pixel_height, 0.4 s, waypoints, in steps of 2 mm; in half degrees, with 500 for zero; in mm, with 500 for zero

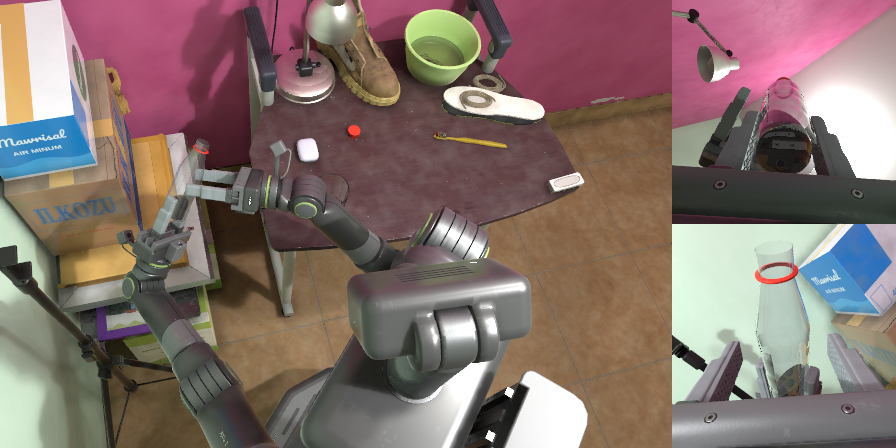R -159 1000 568, -100 -1 9, 6 64 77, 74. L -193 1032 544, 37 -73 58, -45 -69 -57, 44. Camera 1980, 9 89 44, 99 -10 0

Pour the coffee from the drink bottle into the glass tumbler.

R183179490500501500494 L178200474500500500496
